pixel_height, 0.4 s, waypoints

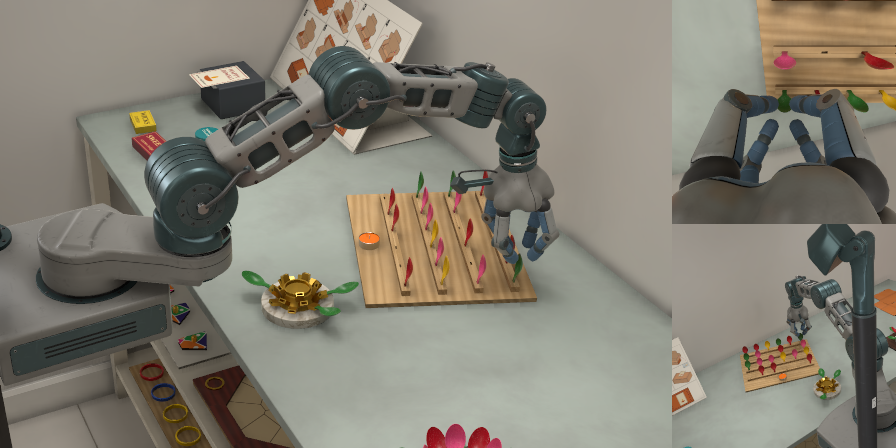R 319 995 1536, 12 99 1, 64 -9 76, 29, tips 0 -24 158, 24 0 158, 0 25 157, -25 0 158. Base. Camera 1085, 1 53 85, 100 -1 0

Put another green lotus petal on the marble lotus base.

R519254074500500500498t500500499i498500500m500498500r502500500 B500500500
